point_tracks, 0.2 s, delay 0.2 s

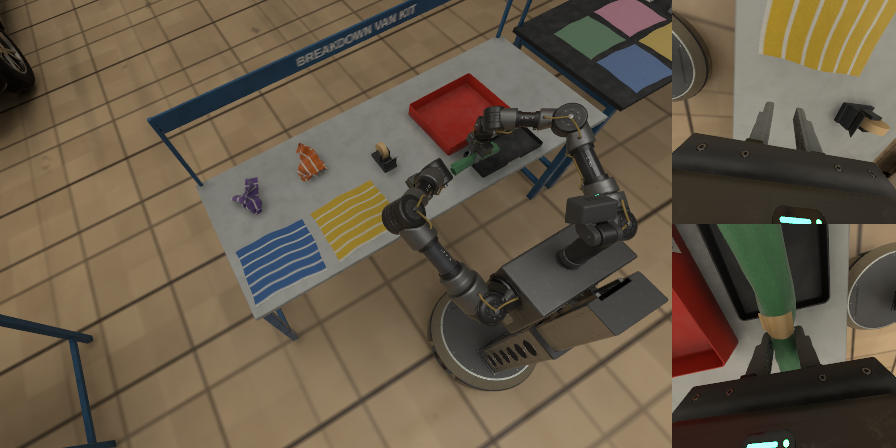R 613 -296 1569, 9 45 89, 48 76 -43, 30. L 315 -111 1445, -4 23 97, -50 -84 18, 28. Base. Camera 1407, -9 -45 -89
0: (480.1, 138.7, 1.463)
1: (469.1, 152.7, 1.580)
2: (476.3, 160.3, 1.559)
10: (419.7, 186.1, 1.329)
11: (408.5, 191.0, 1.450)
12: (415.0, 200.8, 1.441)
base: (0.000, 0.000, 0.000)

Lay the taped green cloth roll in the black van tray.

0: (490.0, 133.9, 1.468)
1: (479.0, 148.9, 1.583)
2: (484.9, 154.9, 1.566)
10: (419.7, 186.1, 1.328)
11: (408.5, 191.1, 1.449)
12: (415.0, 200.9, 1.440)
